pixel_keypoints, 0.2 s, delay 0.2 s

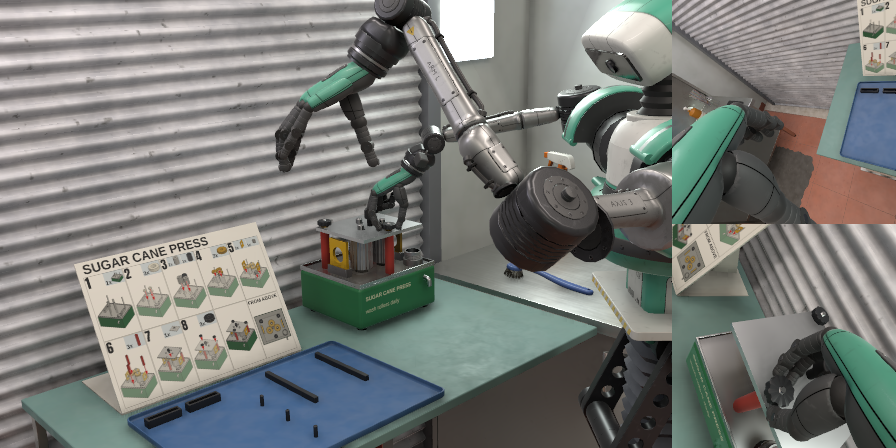R 123 1 1912, 5 96 27, -98 0 19, 27, tips 12 25 125, 24 69 125, 6 66 126, -10 40 62, -21 39 56. L -9 -89 1129, 4 96 27, 100 -2 -8, 96, tips 15 12 123, 21 -106 124, 4 -106 125, -13 -107 122, -28 -104 102. Base. Camera 739, -4 -96 -26

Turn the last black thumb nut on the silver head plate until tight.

R550424499560496509540502491t500496500i500503500m500504500r499500500l501500501 L489271500 B500500500
